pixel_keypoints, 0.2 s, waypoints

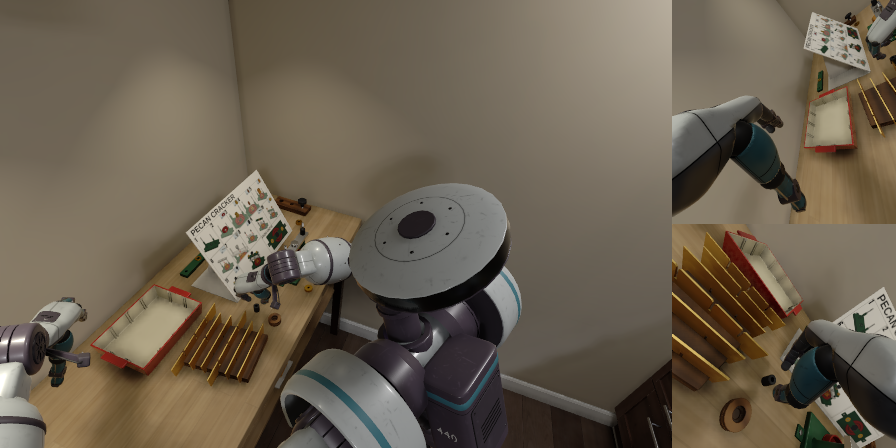R -263 245 1186, 0 57 82, -98 -15 10, 16, tips 21 32 154, 23 83 155, 8 55 93. L -581 263 787, -34 67 66, 17 73 -66, 119, tips 21 14 152, 30 -130 154, 6 -130 154. Base. Camera 1011, 6 -78 -63

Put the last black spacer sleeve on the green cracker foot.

R412592511423616510416614509t500500500i500500500m500500500 L224639500223727501243636500t500500500i500500500m500500500 B500500500
